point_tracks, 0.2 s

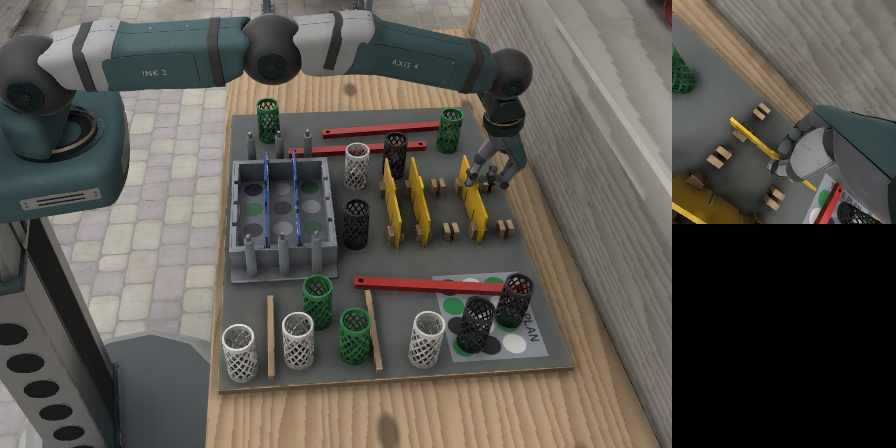R 257 -73 1134, -49 64 59, 87 29 40, 1, tips 15 32 124, 19 51 108, 6 44 75. Base. Camera 843, 2 -70 -71
0: (521.3, 134.2, 1.063)
1: (472.8, 180.6, 1.130)
2: (481.7, 184.2, 1.138)
3: (0.015, 0.032, 0.124)
4: (0.019, 0.051, 0.108)
5: (0.006, 0.044, 0.075)
base: (0.000, 0.000, 0.000)

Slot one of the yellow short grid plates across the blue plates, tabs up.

0: (517.6, 136.3, 1.065)
1: (469.4, 182.4, 1.133)
2: (478.5, 186.0, 1.141)
3: (0.016, 0.031, 0.124)
